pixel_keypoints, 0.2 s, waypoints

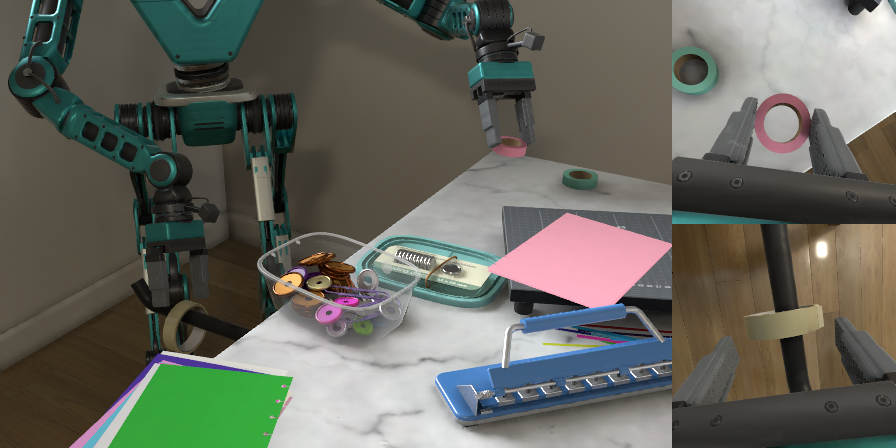R -257 119 1332, 10 100 0, -47 5 -88, 94. L 285 -140 1303, 12 98 -16, -95 7 -31, 51. Camera 1271, -1 -90 -44

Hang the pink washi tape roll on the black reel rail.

R339464494368565496324578496 L650260487633364489667369488
